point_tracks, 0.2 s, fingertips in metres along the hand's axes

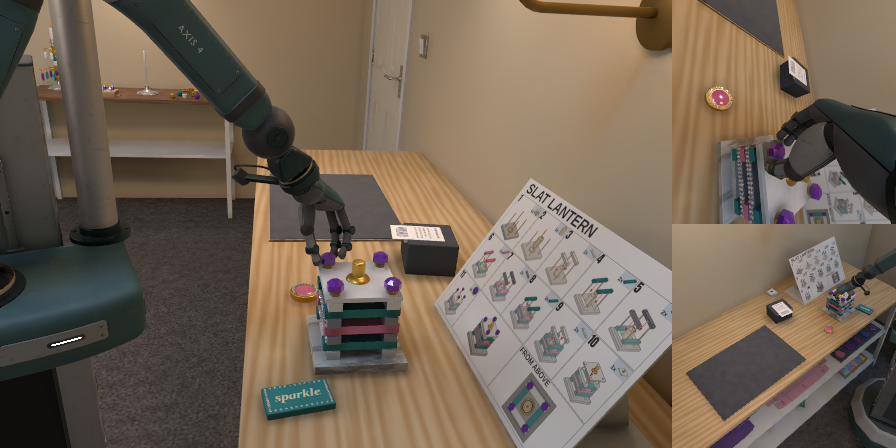R -15 50 885, 10 98 16, 64 -19 74, 34, tips 16 22 124, 22 71 125, 4 71 125. Base. Camera 545, 5 -92 -39
0: (318.7, 181.4, 0.866)
1: (315.2, 256.3, 0.865)
2: (336.5, 248.9, 0.905)
3 thumb: (0.016, 0.022, 0.124)
4 index: (0.022, 0.071, 0.125)
5 middle: (0.004, 0.071, 0.125)
base: (0.000, 0.000, 0.000)

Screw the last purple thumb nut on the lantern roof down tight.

0: (318.2, 179.4, 0.863)
1: (314.6, 254.6, 0.862)
2: (336.1, 247.2, 0.903)
3 thumb: (0.015, 0.022, 0.124)
4 index: (0.022, 0.072, 0.125)
base: (0.000, 0.000, -0.001)
